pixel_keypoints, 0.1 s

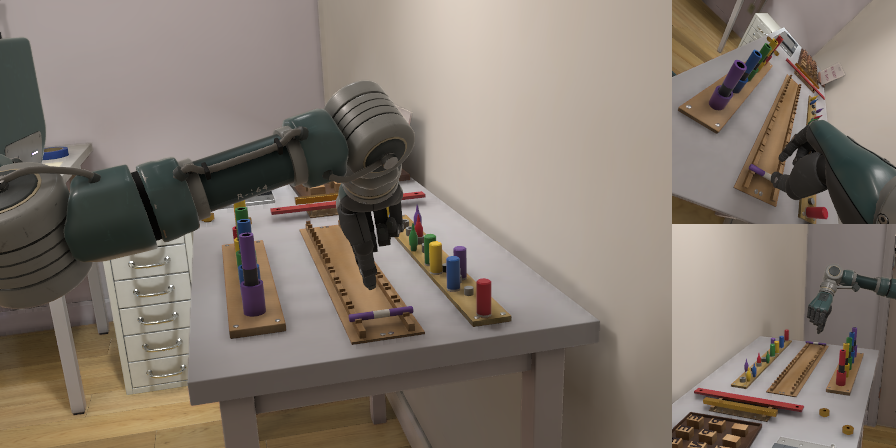R 37 57 821, 17 92 35, -11 -34 93, 7, tips 15 31 125, 16 63 126, 7 43 74, -10 40 66, -21 39 60. Base. Camera 1177, -7 -95 -30

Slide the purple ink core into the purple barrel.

R508439505537584498531569504t500499500i500500500m499500500r500500500l500500500 B500500500
